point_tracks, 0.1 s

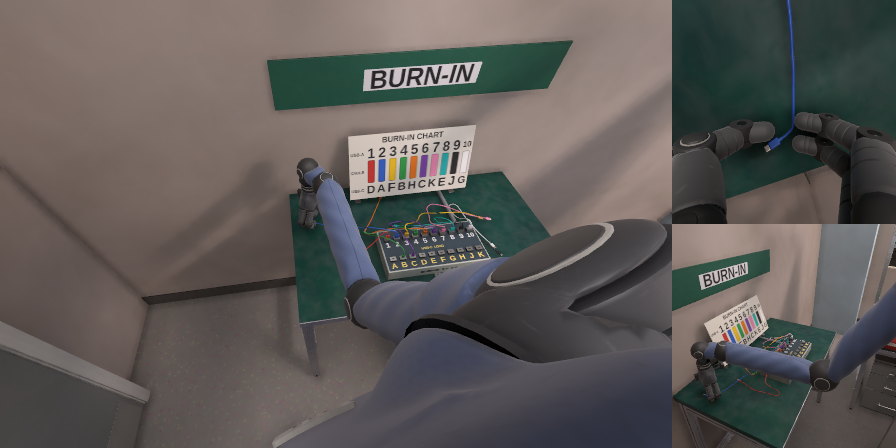R -96 -18 1241, 0 64 77, -33 72 -61, 21, tips 0 -23 158, 15 21 160, -15 21 160. Base. Head -35 50. Camera 952, 0 -64 -77
0: (309.6, 197.8, 1.149)
1: (313.3, 215.0, 1.254)
2: (309.5, 222.3, 1.229)
3: (0.000, -0.023, 0.158)
4: (0.015, 0.021, 0.160)
5: (-0.015, 0.021, 0.160)
base: (0.000, 0.000, 0.000)
head: (-0.610, 0.874)

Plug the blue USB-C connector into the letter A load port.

0: (309.6, 197.7, 1.149)
1: (313.3, 215.0, 1.254)
2: (309.5, 222.2, 1.229)
3: (0.000, -0.023, 0.159)
head: (-0.607, 0.873)
